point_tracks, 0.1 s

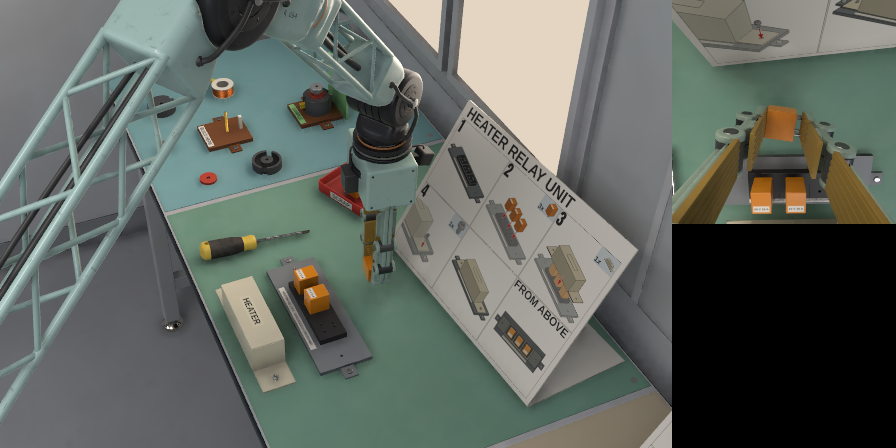R 69 62 1640, 0 75 66, 25 64 -73, 42. Base. Camera 1206, 0 -75 -67
0: (378.4, 205.4, 1.561)
1: (370.9, 247.8, 1.662)
2: (381.2, 272.4, 1.618)
base: (0.000, 0.000, 0.000)

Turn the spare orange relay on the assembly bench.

0: (378.9, 210.9, 1.569)
1: (367.9, 255.7, 1.665)
2: (383.9, 274.7, 1.631)
